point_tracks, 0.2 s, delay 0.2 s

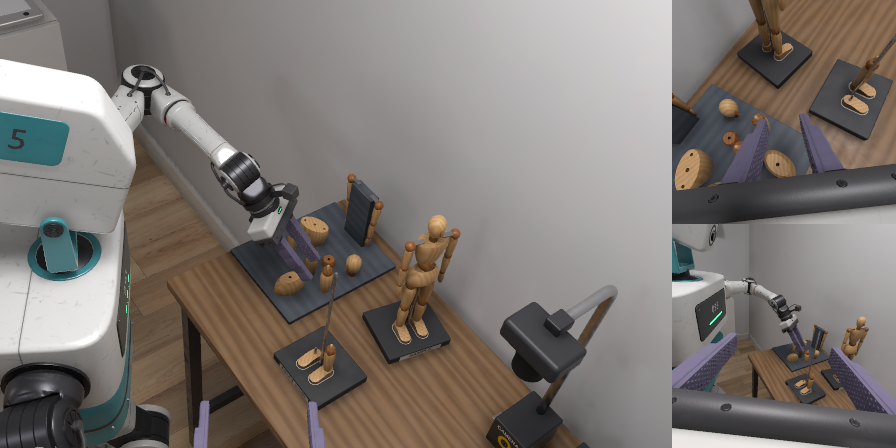R -100 247 995, -10 -58 81, 99 4 15, 128. L -56 85 1578, 48 71 52, -27 68 -68, 44. Base. Camera 1346, 11 -68 -73
0: (259.3, 492.9, 0.898)
1: (200.3, 412.8, 0.984)
2: (314.4, 413.5, 1.006)
10: (277.5, 223.1, 1.516)
11: (303.3, 275.6, 1.556)
12: (312.4, 253.4, 1.599)
base: (0.000, 0.000, 0.000)

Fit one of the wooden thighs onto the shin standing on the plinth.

0: (259.4, 492.9, 0.898)
1: (200.3, 412.8, 0.985)
2: (314.4, 413.6, 1.006)
10: (273.3, 198.5, 1.549)
11: (301.4, 246.1, 1.603)
12: (303.7, 223.9, 1.646)
